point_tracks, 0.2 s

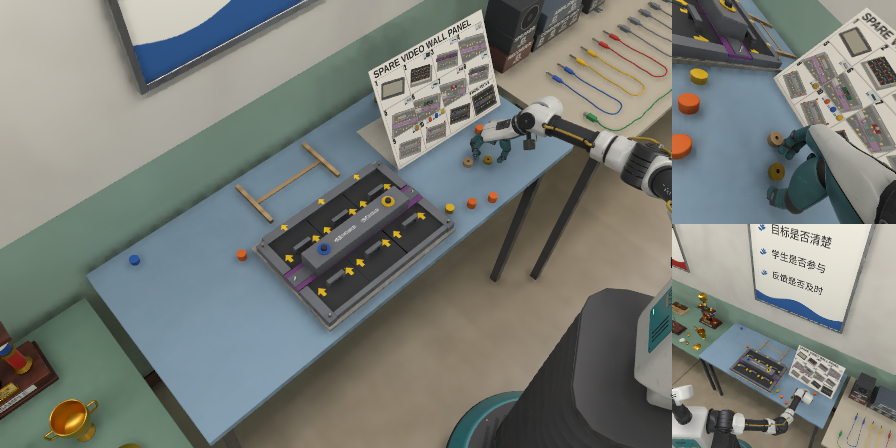R 437 -194 1756, 1 57 82, -95 -26 19, 48, tips 15 16 125, 24 79 126, 6 78 125, -10 40 66, -21 39 59. Base. Camera 1367, -1 -57 -82
0: (496.7, 126.0, 1.658)
1: (499.7, 158.1, 1.750)
2: (476.2, 152.5, 1.763)
3: (0.015, 0.016, 0.125)
4: (0.024, 0.079, 0.126)
5: (0.006, 0.078, 0.125)
6: (-0.010, 0.040, 0.066)
7: (-0.021, 0.039, 0.059)
base: (0.000, 0.000, 0.000)

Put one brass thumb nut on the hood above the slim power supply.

0: (495.9, 128.7, 1.666)
1: (498.3, 160.4, 1.759)
2: (476.1, 155.0, 1.771)
3: (0.015, 0.018, 0.125)
4: (0.024, 0.076, 0.126)
5: (0.006, 0.077, 0.125)
